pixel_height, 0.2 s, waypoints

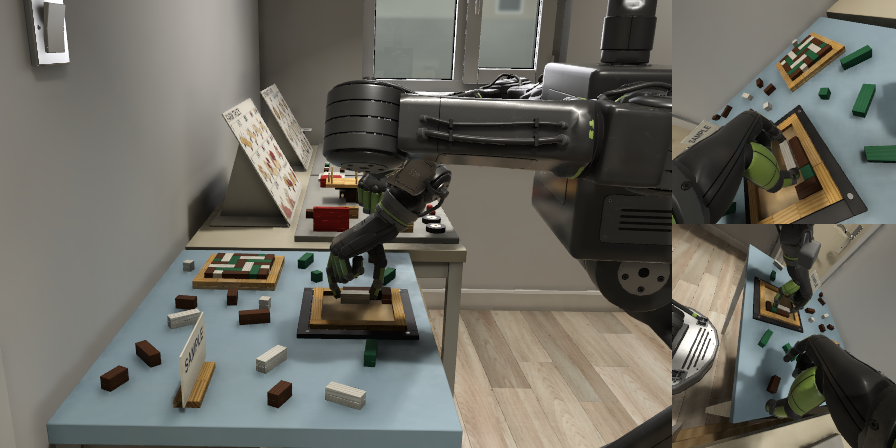R 104 344 1171, 0 100 0, -48 0 -88, 44, tips 15 6 124, 15 87 125, 6 43 74, -10 40 66, -21 39 59. L 34 391 949, 0 100 0, 100 0 -2, 28, tips 15 -17 124, 15 -74 125, 6 -45 63, -10 -43 56, -22 -42 51. Base. Camera 419, 0 28 96, 100 -1 0

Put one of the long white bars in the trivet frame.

R386225075500500500501t500500500i500500500m500501499r500501499l500500500 L353289028500500500499t500501500i500499500m500500500r500500500l501500500 B500500500
